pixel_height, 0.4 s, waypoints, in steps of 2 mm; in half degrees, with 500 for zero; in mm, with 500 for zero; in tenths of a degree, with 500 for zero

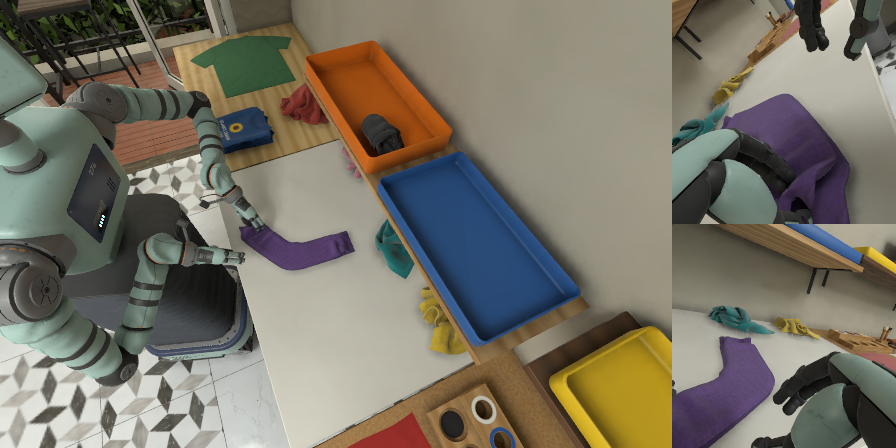R -287 845 392, 41 81 41, 88 -24 -41, 32, tips 13 17 105, 18 62 105, 3 62 105. L -266 902 516, 4 99 -12, -86 10 50, 27, tips 13 -20 104, 18 -59 105, 4 -60 105. Base. Camera 1696, 1 86 51, 100 -1 0

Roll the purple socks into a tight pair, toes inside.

R235253425500500500501t500500500i500500500m500500500 L252227395499500499483t501486497i500510498m500506499 B500500500
